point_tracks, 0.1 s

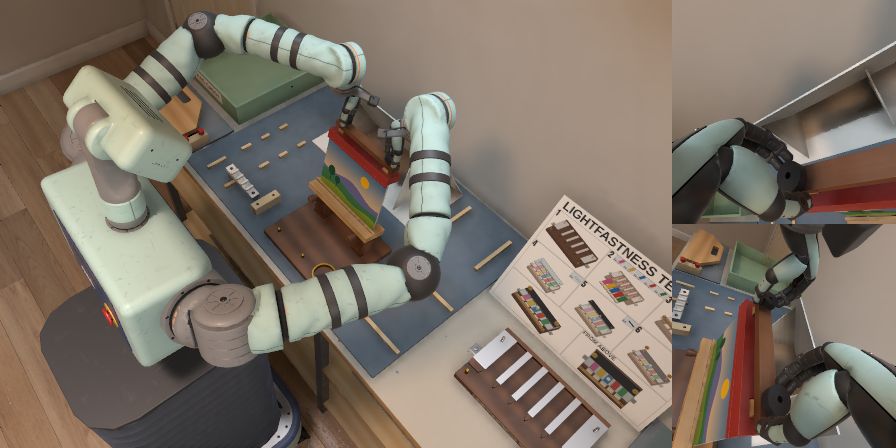R 118 -142 1176, -17 69 70, -6 -72 69, 35, tips 12 15 104, 17 63 105, 4 63 105. L 24 -238 1245, -18 68 71, -34 63 -70, 35, tips 13 -16 104, 18 -63 105, 4 -63 105. Base. Camera 1192, 1 -58 -81
0: (405.8, 108.2, 1.092)
1: (392.5, 164.0, 1.157)
2: (389.2, 147.4, 1.195)
3: (0.012, 0.015, 0.104)
4: (0.017, 0.063, 0.105)
5: (0.004, 0.063, 0.105)
10: (357.4, 69.5, 1.161)
11: (341.9, 122.8, 1.226)
12: (349.8, 110.6, 1.265)
13: (0.013, -0.016, 0.104)
14: (0.018, -0.063, 0.105)
15: (0.004, -0.063, 0.105)
base: (0.000, 0.000, 0.000)

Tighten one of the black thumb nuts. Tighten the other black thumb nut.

0: (406.3, 108.6, 1.092)
1: (398.2, 163.9, 1.162)
2: (384.5, 147.6, 1.192)
4: (0.017, 0.064, 0.105)
10: (358.0, 69.3, 1.159)
11: (347.6, 123.9, 1.225)
12: (345.3, 109.1, 1.262)
